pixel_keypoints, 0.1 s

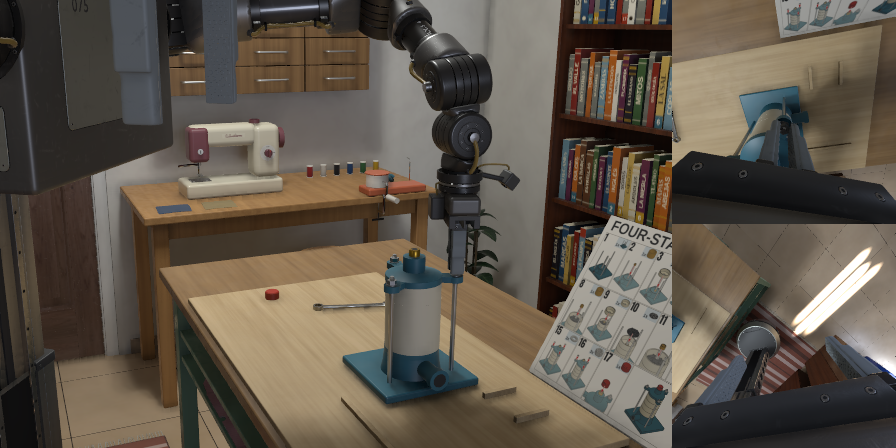R -94 -82 472, 0 97 26, -22 25 -94, 110. L 190 64 1188, 0 97 26, 2 26 -97, 13. Base. Camera 579, 0 -97 -26

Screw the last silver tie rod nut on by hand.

R341082499387290500302318499 L621449499615562503621555497 B500500500
